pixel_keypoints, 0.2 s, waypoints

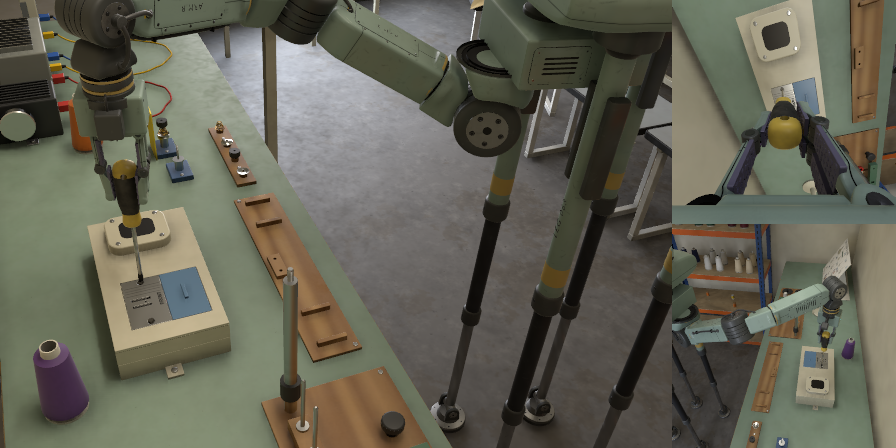R -289 -53 997, -3 79 61, 99 -6 12, 31. Base. Camera 1626, 4 -79 -61

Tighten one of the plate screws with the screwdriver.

R279325502278447495306432510 B500500500
